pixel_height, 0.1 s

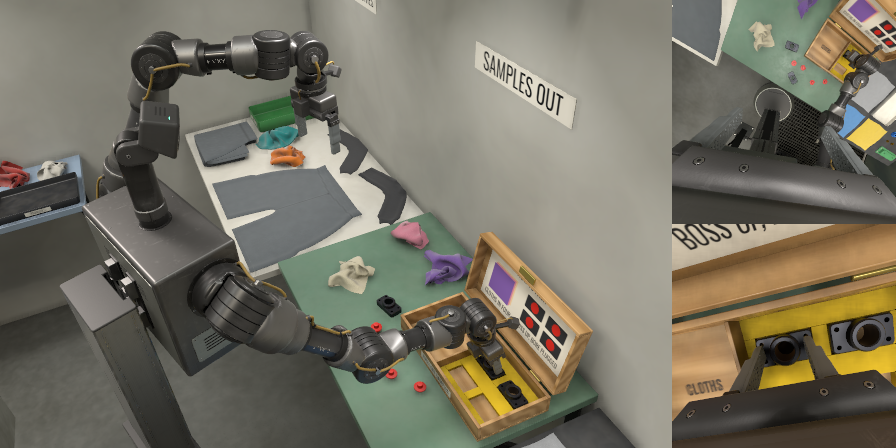R 294 1336 1065, 24 96 11, 38 1 -93, 54. L -107 696 1217, 0 100 0, 65 0 -76, 110. Base. Camera 1376, -6 61 79, 100 9 0

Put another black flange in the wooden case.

R490360043500500500501 L318138680
